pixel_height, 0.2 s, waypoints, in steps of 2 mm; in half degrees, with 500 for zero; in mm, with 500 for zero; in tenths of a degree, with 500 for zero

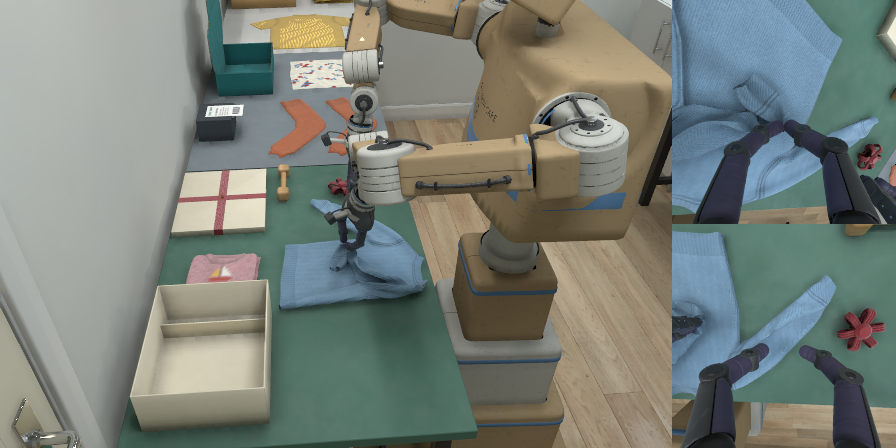R 26 799 1206, -13 99 -7, -2 6 100, 35, tips 0 -26 146, 0 26 146. L 13 845 1052, -23 93 27, -51 -35 78, 0, tips 0 8 147, 0 -8 147. Base. Camera 1694, -1 60 80, 100 1 0

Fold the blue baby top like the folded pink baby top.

R349187448501500500499t500500500i500500500 L342249416491498494500t500482491i500525487 B500500500
